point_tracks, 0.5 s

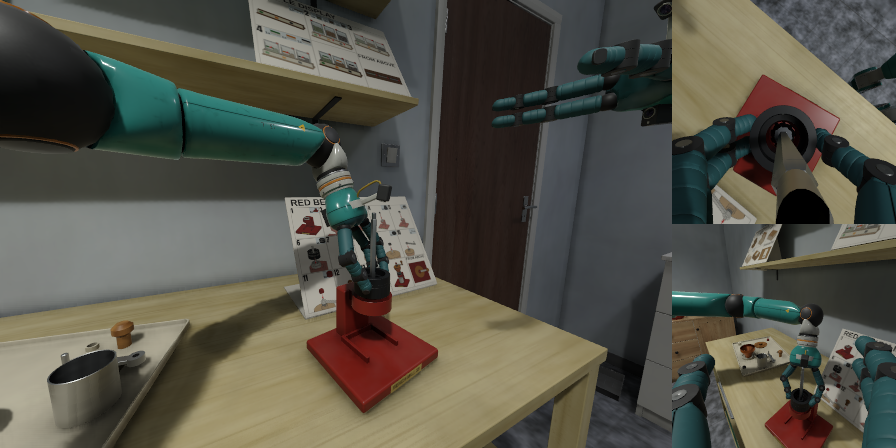R 228 -145 251, -98 5 21, 19 -19 96, 126, tips 0 -75 146, 12 74 147, -12 74 147. L 58 85 367, 36 93 -7, -46 11 -88, 50, tips 0 34 145, 12 -32 146, -12 -34 146. Base. Camera 276, 0 -99 -13
0: (677.2, 73.8, 0.226)
1: (600.4, 60.1, 0.180)
2: (504.0, 112.3, 0.321)
3: (0.000, -0.075, 0.146)
4: (0.012, 0.074, 0.147)
5: (-0.012, 0.074, 0.147)
10: (343.5, 207.0, 0.376)
11: (363.0, 281.9, 0.337)
12: (376.5, 268.4, 0.398)
13: (0.000, 0.034, 0.145)
14: (0.012, -0.032, 0.146)
15: (-0.012, -0.034, 0.146)
base: (0.000, 0.000, 0.000)

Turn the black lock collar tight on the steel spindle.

0: (676.0, 74.4, 0.227)
1: (599.2, 60.8, 0.181)
2: (503.5, 112.7, 0.322)
10: (343.5, 206.9, 0.375)
11: (364.6, 280.2, 0.343)
12: (375.5, 269.5, 0.391)
13: (0.000, 0.015, 0.141)
14: (0.012, -0.019, 0.144)
15: (-0.012, -0.019, 0.144)
